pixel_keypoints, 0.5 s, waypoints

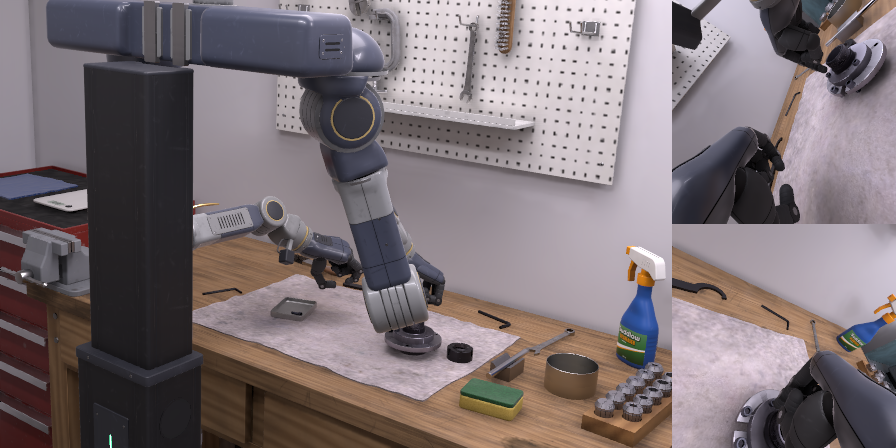R 161 176 1726, -6 97 25, 91 -5 41, 0, tips 21 44 80, 17 49 125, 6 44 74, -10 40 66, -22 39 60. L 12 132 1854, 20 80 56, -97 23 2, 8, tips 17 -30 106, 18 -64 108, 7 -43 74, -10 -40 66, -21 -39 60. Base. Camera 677, 4 -97 -26

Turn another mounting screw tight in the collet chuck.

R586544500581633497582628503t501500500i500500500m500500500r500500500l500500501 L493525501497594501513589500t500500500i500501500m500500500r500500500l500500500 B500500500
